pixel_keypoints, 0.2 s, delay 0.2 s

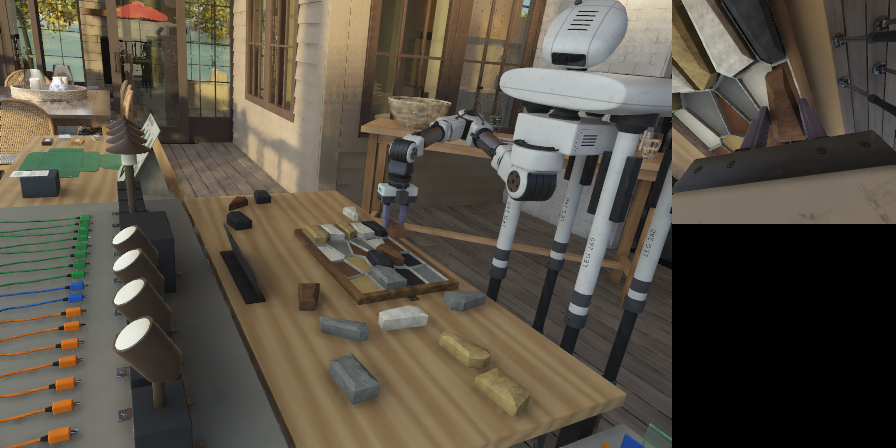R 173 -2 1425, -9 93 35, 96 -1 29, 40. Base. Camera 564, 8 -93 -35

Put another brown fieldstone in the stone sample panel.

R561445502548502503564502501 B500500500
